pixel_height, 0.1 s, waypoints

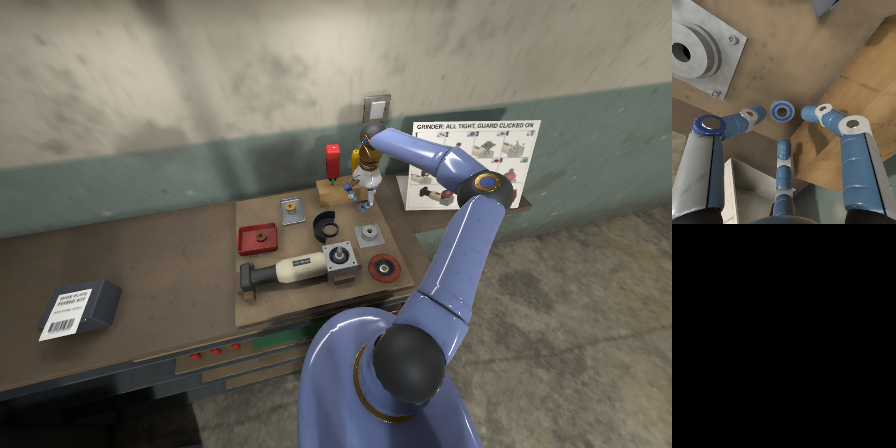R 97 633 612, -2 100 1, -24 -1 97, 47, tips 0 -31 146, 27 15 147, -27 16 147. Base. Head -14 52. Camera 696, 0 78 62, 100 0 0

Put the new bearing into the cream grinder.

R362205034500500501499t500500500i500500500m500500500 B500500500 E499500
